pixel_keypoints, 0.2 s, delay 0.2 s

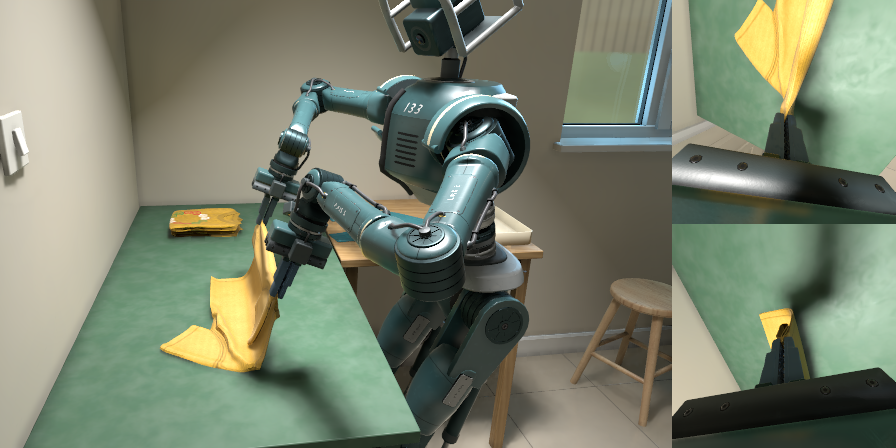R -184 -9 1397, -39 89 24, 90 32 28, 4. L -107 121 1030, -41 88 23, 89 33 30, 3. Base. Camera 616, 3 -94 -33

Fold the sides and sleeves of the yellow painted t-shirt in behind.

R458449514437511514443514513 L486538518465623517457620519 B500500500
